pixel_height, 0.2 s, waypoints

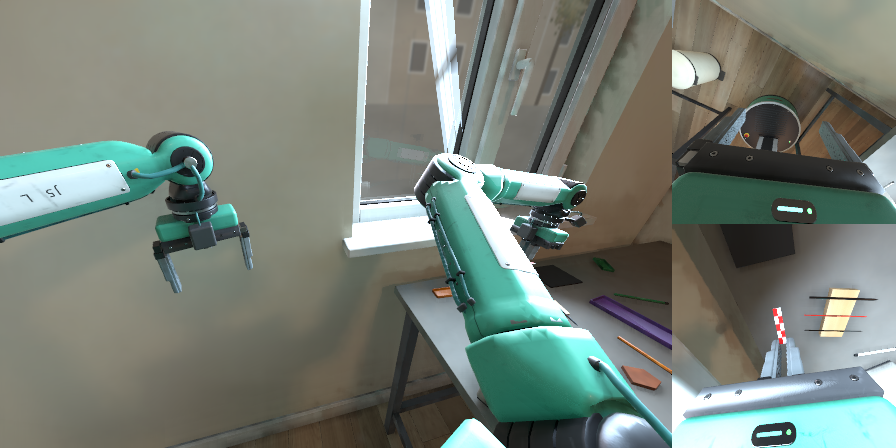R 539 388 539, -15 99 -3, 17 -1 -99, 9. L -226 267 334, 0 100 0, 85 0 53, 110. Base. Camera 474, 0 44 90, 100 0 0

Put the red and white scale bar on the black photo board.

R533259082501500498491 L214272207500500500500 B500500500
